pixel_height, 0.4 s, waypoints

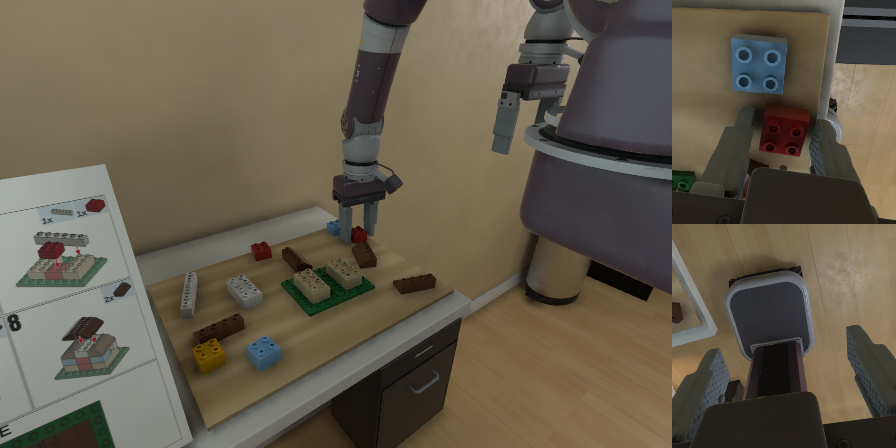R 320 150 615, 0 100 0, 86 0 51, 94. L 48 352 662, 0 100 0, 89 0 46, 46. Base. Camera 379, 0 45 89, 100 -1 0

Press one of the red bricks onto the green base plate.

R520141228500500500500 L356231026500500500467 B500500500
